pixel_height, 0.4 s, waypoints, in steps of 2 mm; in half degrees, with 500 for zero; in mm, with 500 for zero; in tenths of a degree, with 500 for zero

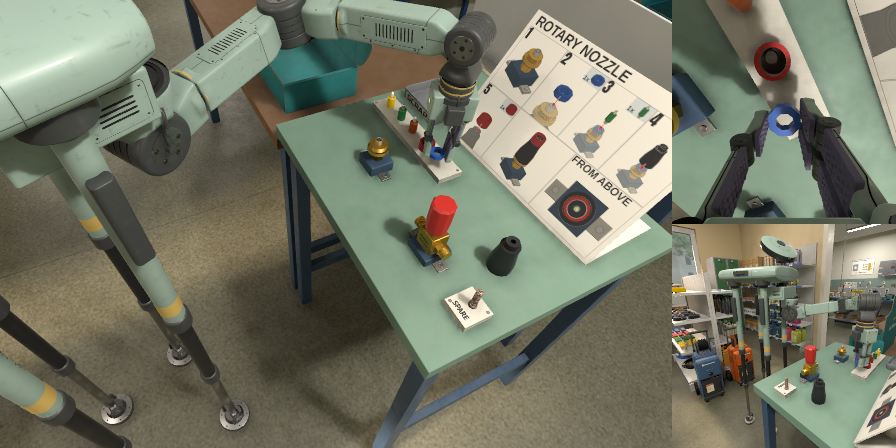R 239 632 692, 1 100 1, 100 -1 -3, 30. Base. Camera 1543, 3 79 61, 100 -4 0

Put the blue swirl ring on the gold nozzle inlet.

R406132475500514501496 B500500500
